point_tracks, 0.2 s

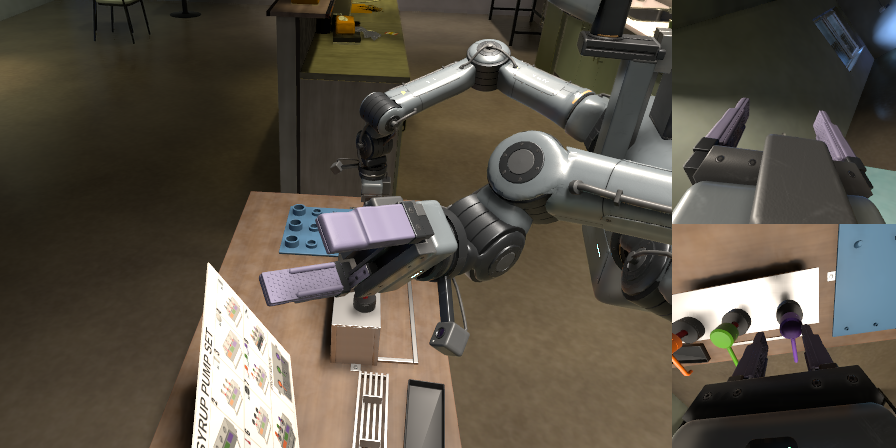R 83 -13 1414, -3 85 53, 4 -53 85, 49. L -25 30 438, -81 8 -59, -49 46 74, 94. Base. Camera 1748, 3 -85 -53
0: (370.9, 175.2, 1.350)
1: (368.2, 224.9, 1.385)
2: (367.8, 210.7, 1.443)
10: (414.5, 246.0, 0.508)
11: (273.4, 288.8, 0.480)
12: (339.6, 228.7, 0.396)
base: (0.000, 0.000, 0.000)

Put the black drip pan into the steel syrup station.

0: (375.2, 178.8, 1.328)
1: (372.9, 226.3, 1.374)
2: (371.1, 217.3, 1.410)
10: (414.6, 246.2, 0.508)
11: (273.5, 289.1, 0.480)
12: (339.7, 229.0, 0.396)
